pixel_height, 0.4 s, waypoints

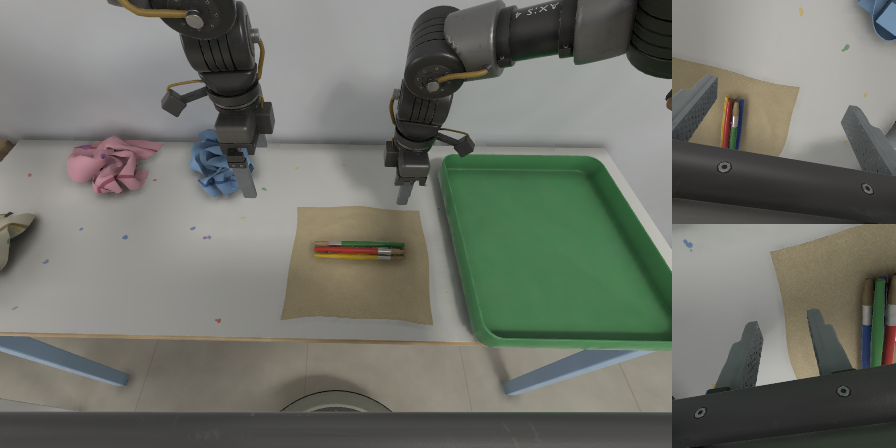R 132 497 433, 0 100 0, -2 0 -100, 40. L -138 397 403, 0 100 0, 2 0 100, 110. Base. Head 0 55. Camera 569, 0 82 57, 100 0 0

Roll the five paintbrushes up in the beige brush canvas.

R399193064500500500497 L271173143500500499471 B500500500
